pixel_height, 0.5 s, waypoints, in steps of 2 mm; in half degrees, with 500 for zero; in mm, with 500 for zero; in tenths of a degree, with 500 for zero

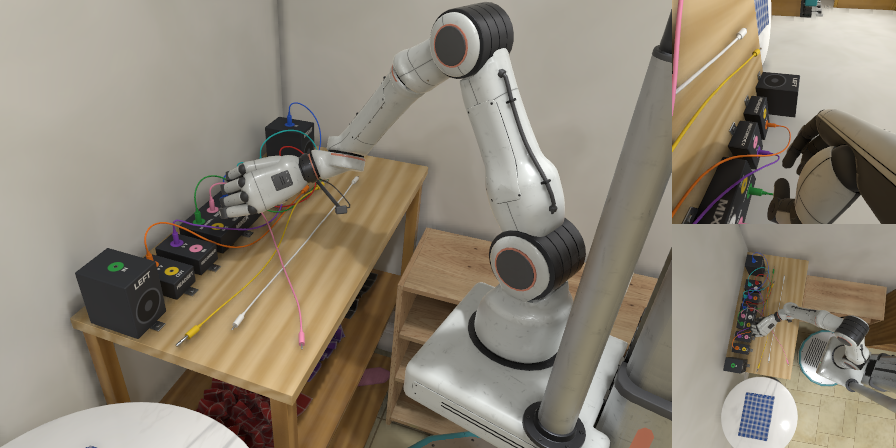R -233 658 1071, -74 52 43, -57 -14 -81, 7, tips 24 47 154, 25 88 157, 9 62 103, -14 58 93, -31 56 84. Base. Camera 1620, 0 55 84, 100 -1 0

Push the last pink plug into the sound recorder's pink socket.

R257244465442515463499t500500500i500499500m500500502r500500500l500499501 B500500500
